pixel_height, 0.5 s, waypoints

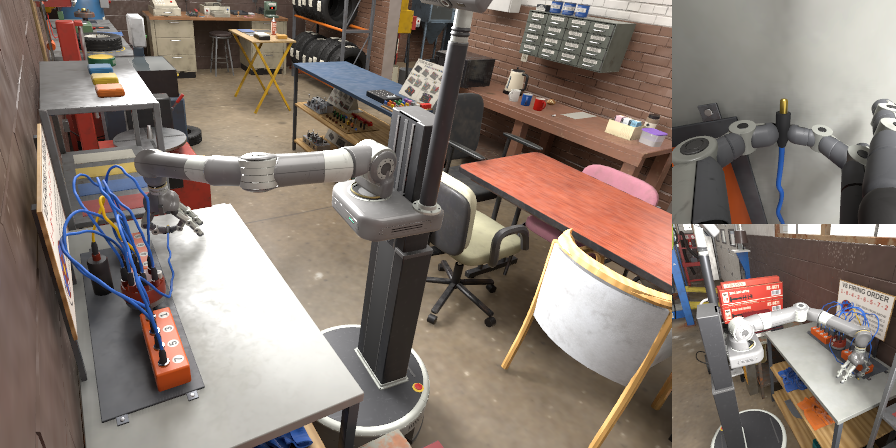R -523 870 1377, 3 99 15, 95 -7 29, 8, tips 0 -18 156, 30 107 171, 0 13 159, -30 104 172. Base. Camera 904, 4 50 87, 100 -7 0

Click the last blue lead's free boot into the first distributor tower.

R164197173484533508492t500514493i500492504m500478486r500494504 B500500500
